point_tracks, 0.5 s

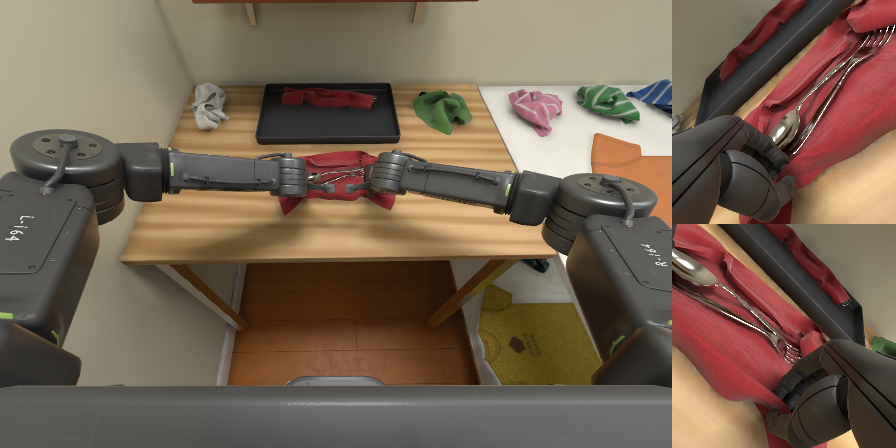R 86 -81 735, 0 53 85, -6 -85 53, 8, tips 13 32 102, 17 52 104, 3 54 104, -11 52 102, -23 54 92. L -82 -73 731, 1 54 84, 6 84 -53, 0, tips 13 -41 99, 17 -51 104, 3 -51 103, -10 -51 102, -23 -53 92. Base. Head 0 57. Camera 1437, 0 -54 -84
0: (373.8, 157.6, 0.633)
1: (369.1, 195.9, 0.727)
2: (367.7, 187.2, 0.742)
3: (0.013, 0.032, 0.102)
4: (0.017, 0.052, 0.104)
5: (0.003, 0.054, 0.104)
6: (-0.011, 0.052, 0.102)
7: (-0.023, 0.054, 0.092)
10: (297.5, 160.3, 0.629)
11: (303.0, 197.3, 0.725)
12: (303.0, 191.1, 0.736)
13: (0.013, -0.041, 0.099)
14: (0.017, -0.051, 0.104)
15: (0.003, -0.051, 0.103)
16: (-0.010, -0.051, 0.102)
17: (-0.023, -0.053, 0.092)
base: (0.000, 0.000, 0.000)
head: (-0.001, 0.999)

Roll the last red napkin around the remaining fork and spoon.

0: (373.9, 161.8, 0.631)
1: (368.9, 198.4, 0.727)
2: (368.0, 192.2, 0.738)
3: (0.016, 0.053, 0.093)
4: (0.017, 0.038, 0.100)
5: (0.004, 0.046, 0.101)
6: (-0.011, 0.048, 0.103)
7: (-0.023, 0.048, 0.092)
10: (297.3, 163.3, 0.629)
11: (302.7, 200.3, 0.724)
12: (302.8, 194.1, 0.735)
13: (0.016, -0.054, 0.092)
14: (0.017, -0.037, 0.099)
15: (0.003, -0.047, 0.102)
16: (-0.010, -0.048, 0.102)
17: (-0.023, -0.051, 0.092)
